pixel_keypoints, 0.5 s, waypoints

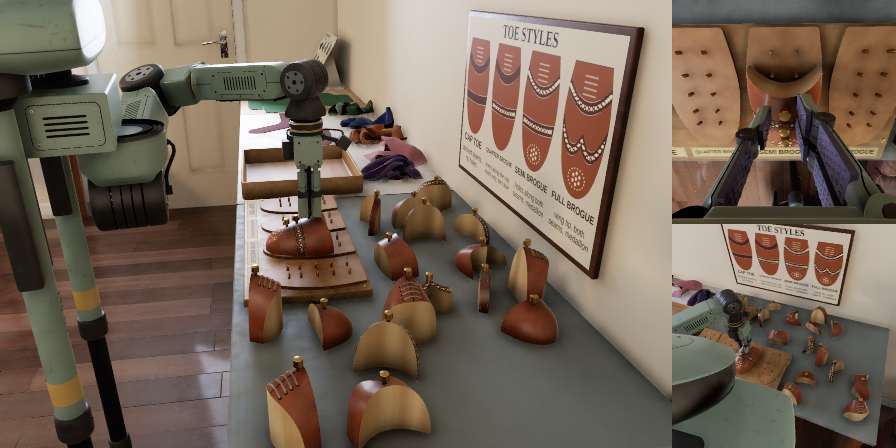R -54 -37 1127, 1 92 39, 13 39 -91, 26. Base. Camera 1312, -1 -92 -39

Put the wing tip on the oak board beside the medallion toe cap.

R494354477496439479495451478
